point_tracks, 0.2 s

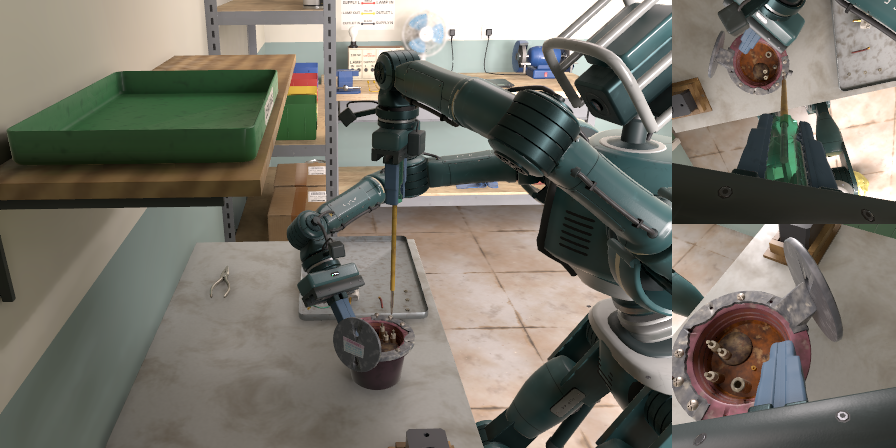R 30 193 1082, 41 87 -28, -77 16 -61, 0. L 102 -50 1046, 1 92 39, 42 -36 83, 23. Base. Camera 703, -1 -92 -39
0: (324.7, 271.8, 1.116)
1: (356.0, 330.7, 1.088)
2: (347.5, 333.7, 1.076)
10: (396.1, 124.7, 0.999)
11: (398.5, 189.5, 1.064)
12: (390.0, 197.6, 1.028)
base: (0.000, 0.000, 0.000)

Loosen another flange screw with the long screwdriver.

0: (324.5, 274.0, 1.118)
1: (355.6, 333.0, 1.092)
2: (347.1, 336.1, 1.080)
10: (395.1, 125.5, 0.998)
11: (397.8, 192.8, 1.051)
12: (389.3, 195.6, 1.040)
